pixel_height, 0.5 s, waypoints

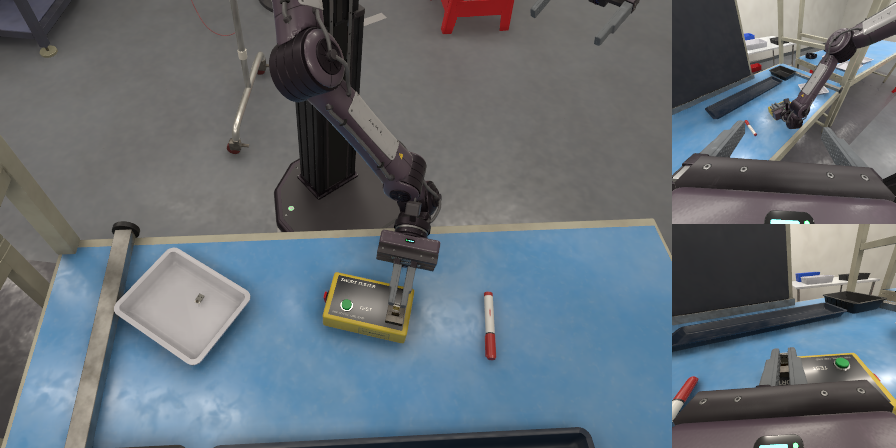R 118 839 404, -23 20 -95, -97 -1 23, 11. L 390 509 754, -64 43 -63, -67 8 74, 110. Camera 923, 0 83 56, 100 -1 0

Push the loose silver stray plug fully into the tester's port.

R396303072500500500489 L567021414
